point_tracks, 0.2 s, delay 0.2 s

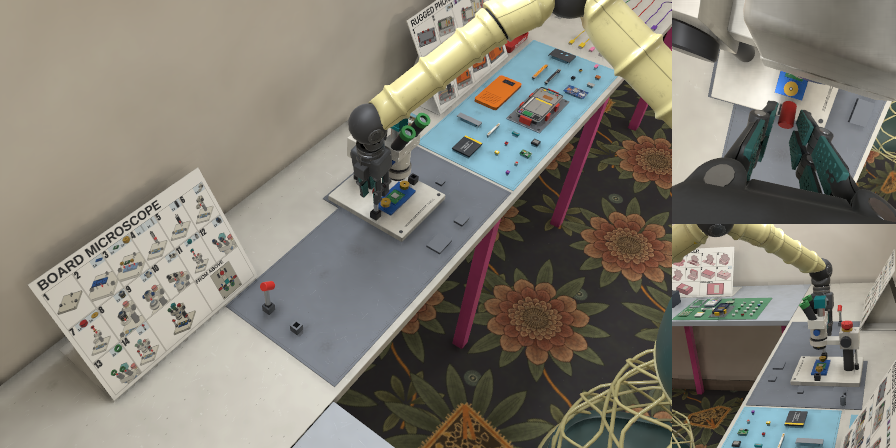R 94 -84 1564, 11 56 82, 77 47 -42, 28. Camera 1204, 0 -68 -73
0: (370.5, 156.6, 1.466)
1: (365.7, 184.2, 1.574)
2: (381.3, 193.0, 1.554)

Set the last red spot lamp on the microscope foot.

0: (345.9, 165.1, 1.402)
1: (343.2, 193.6, 1.510)
2: (359.0, 202.9, 1.489)
